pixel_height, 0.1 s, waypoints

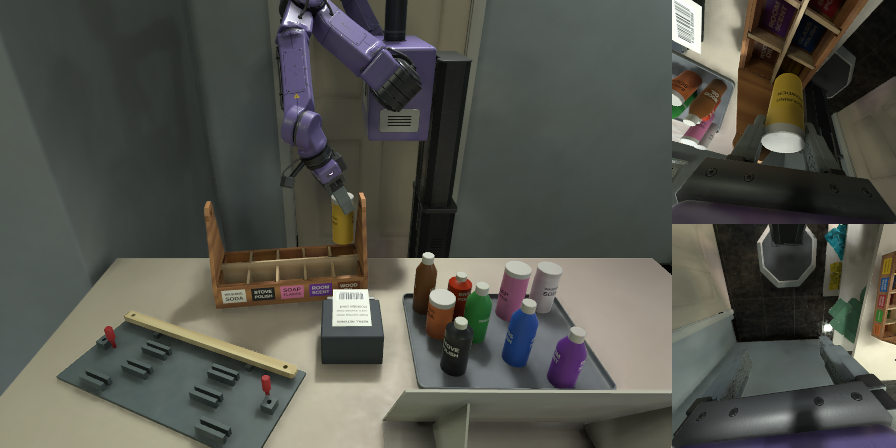R -129 219 1342, 0 100 0, 13 0 -99, 94. L 12 435 882, 41 90 15, -36 1 93, 51. Base. Camera 640, 0 49 87, 100 1 0

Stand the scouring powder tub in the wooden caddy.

R294073421 L342206191500500500490 B500500500
